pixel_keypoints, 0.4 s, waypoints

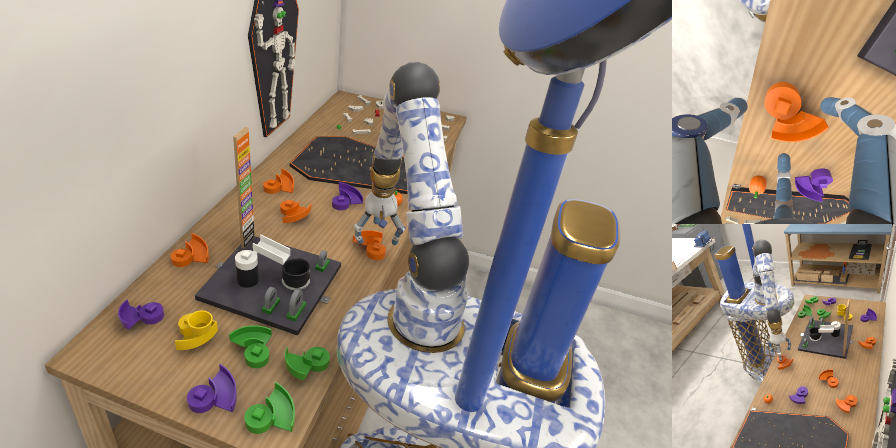R 116 26 1533, -4 74 67, -85 -38 36, 93, tips 0 -54 146, 47 27 146, -47 27 146. Base. Camera 999, 5 -80 -59

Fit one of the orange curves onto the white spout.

R544465501556525502524504500t500501500i499500500m501499500 B500500500
